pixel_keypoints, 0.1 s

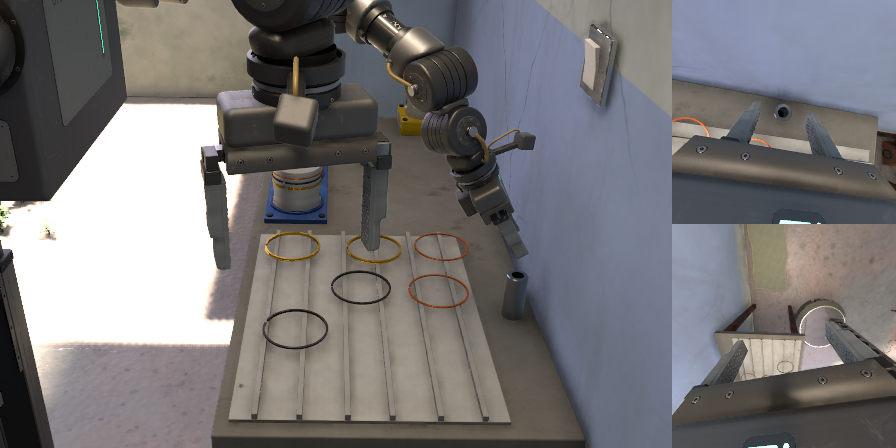R -30 14 587, -2 88 47, -96 11 -24, 110. L 280 22 1156, 52 76 39, -3 47 -88, 62. Base. Camera 700, 2 -88 -47

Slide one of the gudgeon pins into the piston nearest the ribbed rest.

R459309500 L646458511687565508678526508 B500500500
